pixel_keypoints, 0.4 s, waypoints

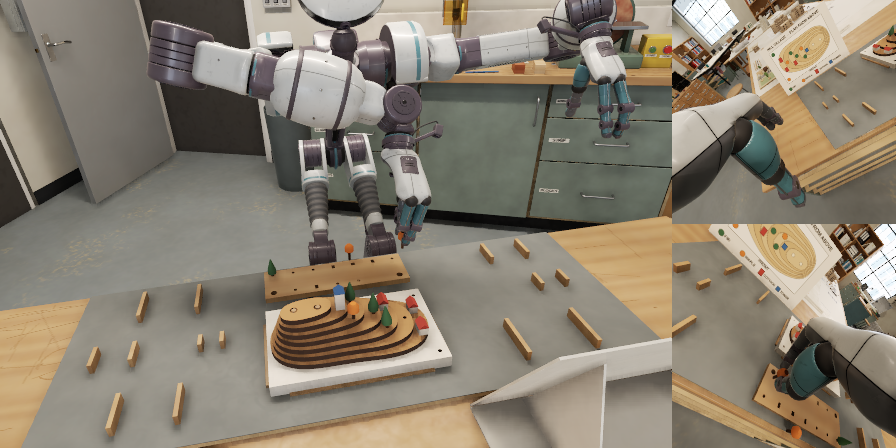R 140 17 953, -12 86 49, 17 50 -85, 4, tips 22 41 153, 24 76 155, 9 55 80. L 562 -232 1014, 6 86 51, -15 -50 85, 119, tips 21 14 152, 30 -130 154, 6 -130 154. Base. Camera 1393, -6 -86 -51

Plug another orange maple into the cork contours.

R581449392567530397569537401t501509498i501492498m500500500 L764259500 B500500500
